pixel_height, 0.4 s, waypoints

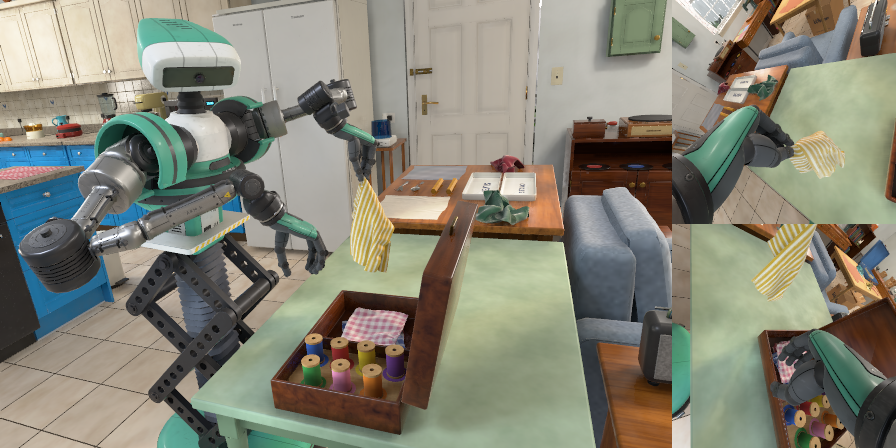R -113 396 908, -6 100 -4, 87 7 48, 35, tips 15 21 124, 21 72 125, 4 72 125, -13 72 121, -28 74 110. L 46 260 1133, 0 100 0, -90 0 -44, 0, tips 15 -39 125, 22 -51 126, 4 -48 126, -13 -47 122, -28 -49 109. Base. Camera 564, -3 32 95, 100 9 0

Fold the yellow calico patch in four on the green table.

R292271168500498501501t500500500i500500500m500500500r500500500l500500500 L355178304500475500500t501486495i498508497m500504498r500500500 B500500500
